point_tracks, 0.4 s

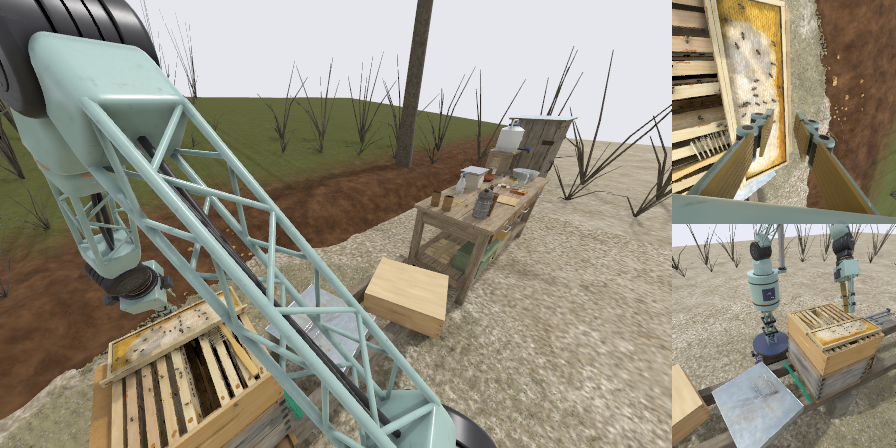R -598 280 801, -26 51 82, -40 -83 38, 36. Base. Camera 1736, 0 -87 -49
0: (154.5, 292.9, 0.702)
1: (168.8, 308.9, 0.790)
2: (166.9, 293.8, 0.812)
base: (0.000, 0.000, 0.000)

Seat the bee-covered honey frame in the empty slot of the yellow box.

0: (157.4, 305.5, 0.682)
1: (172.3, 317.9, 0.776)
2: (169.6, 298.9, 0.796)
